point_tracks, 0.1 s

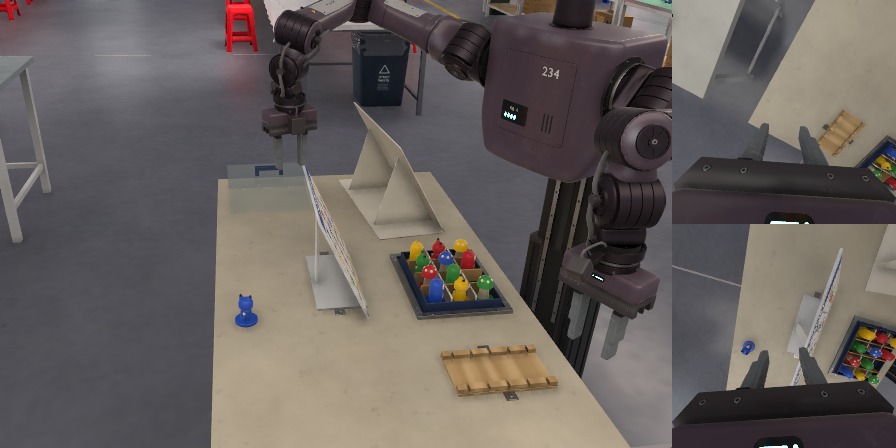R -101 -138 1416, -2 89 46, 87 -21 44, 43. L 349 156 872, -2 89 46, -57 -39 72, 43. Base. Camera 840, 3 -89 -46
0: (288.5, 107.9, 1.360)
1: (276.2, 162.8, 1.402)
2: (301.8, 158.1, 1.430)
10: (610.7, 261.9, 0.817)
11: (572.0, 326.3, 0.895)
12: (611.7, 350.0, 0.850)
base: (0.000, 0.000, 0.000)

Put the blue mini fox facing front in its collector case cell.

0: (288.7, 107.7, 1.361)
1: (276.3, 162.7, 1.403)
2: (301.9, 158.0, 1.431)
10: (610.4, 261.1, 0.818)
11: (571.9, 325.6, 0.896)
12: (611.6, 349.2, 0.850)
base: (0.014, 0.009, 0.037)
